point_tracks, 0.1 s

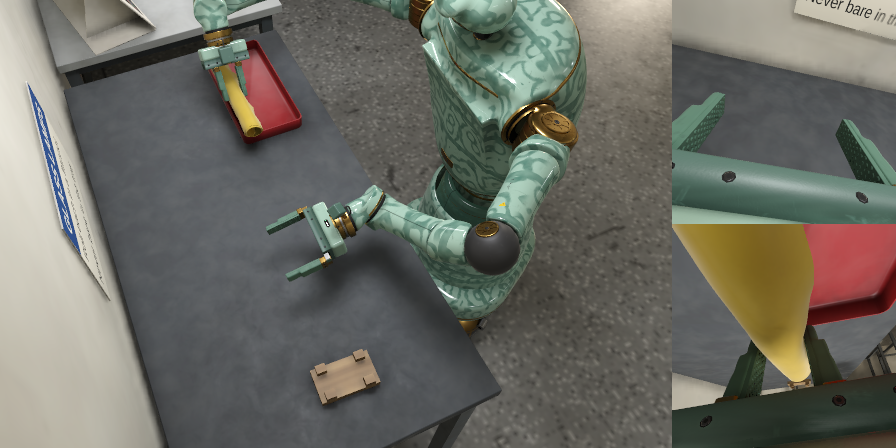R -250 -322 1496, 22 91 36, 91 -32 27, 37. L -109 56 1229, -90 43 -4, -38 -76 52, 110. Base. Camera 1149, 0 -57 -82
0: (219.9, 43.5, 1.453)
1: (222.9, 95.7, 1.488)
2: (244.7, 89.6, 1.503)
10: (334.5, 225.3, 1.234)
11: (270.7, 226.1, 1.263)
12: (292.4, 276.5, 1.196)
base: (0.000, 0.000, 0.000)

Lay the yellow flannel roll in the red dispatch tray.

0: (218.5, 31.2, 1.480)
1: (223.5, 82.4, 1.518)
2: (242.6, 76.8, 1.531)
10: (334.5, 225.4, 1.234)
11: (270.7, 226.3, 1.263)
12: (292.4, 276.7, 1.196)
